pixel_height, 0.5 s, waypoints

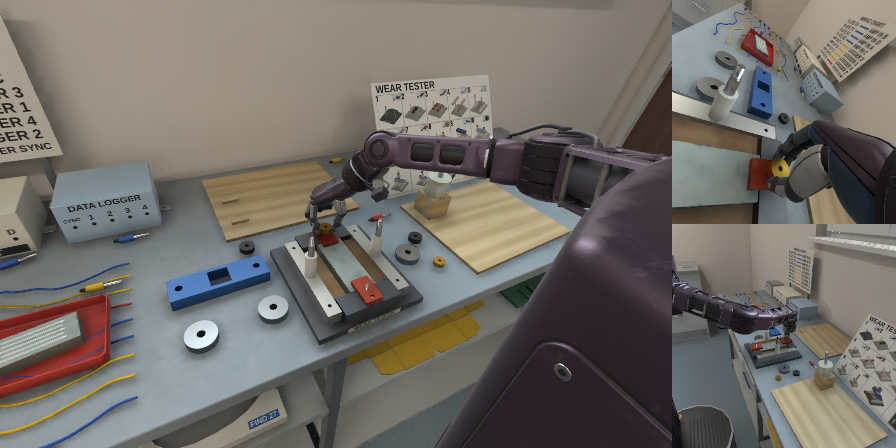R 10 441 559, 0 100 0, -100 0 4, 18, tips 12 22 105, 21 52 106, 6 53 105, -8 36 47, -18 35 43. Base. Camera 514, 4 61 79, 100 -7 0

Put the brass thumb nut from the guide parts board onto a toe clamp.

R325227071500500499485t502513497i499492498m500495498r500500500l500500501 B500500500
